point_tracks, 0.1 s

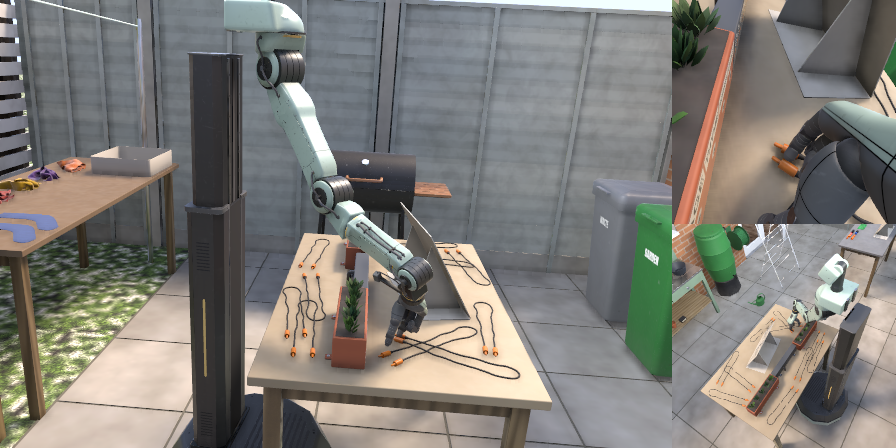R 168 321 1593, -33 91 24, 46 -7 88, 46, tips 19 11 147, 19 101 148, 8 52 89, -13 49 79. Base. Camera 803, 5 -95 -30
0: (408.9, 298.2, 1.565)
1: (389.4, 337.9, 1.564)
2: (397.9, 332.3, 1.623)
3: (0.019, 0.011, 0.147)
4: (0.019, 0.101, 0.148)
5: (0.008, 0.052, 0.089)
6: (-0.013, 0.049, 0.079)
base: (0.000, 0.000, 0.000)

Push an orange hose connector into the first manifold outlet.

0: (409.5, 299.6, 1.568)
1: (390.1, 339.3, 1.567)
2: (398.5, 333.6, 1.625)
3: (0.018, 0.011, 0.147)
4: (0.019, 0.100, 0.148)
